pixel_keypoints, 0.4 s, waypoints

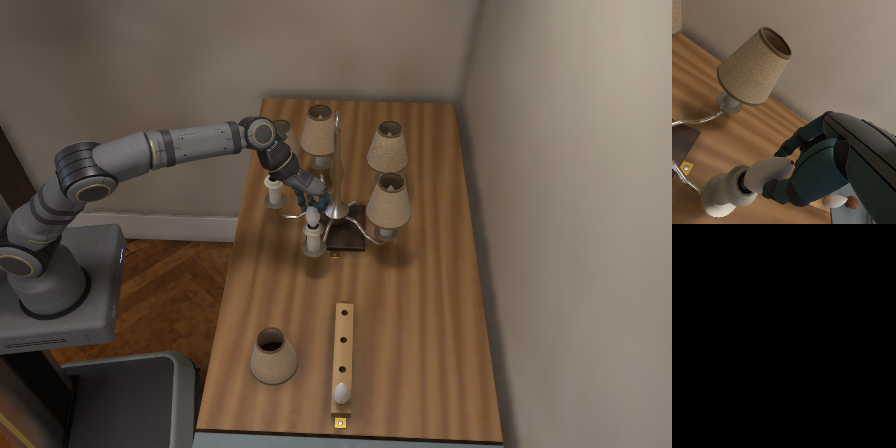R -49 -34 1261, 0 64 77, 93 28 -24, 12, tips 9 22 105, 15 55 105, 5 38 59. Base. Camera 1165, 1 -65 -76

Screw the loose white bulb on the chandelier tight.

R474416500467471501484479499t503496499i497505500m500500500 B500500500
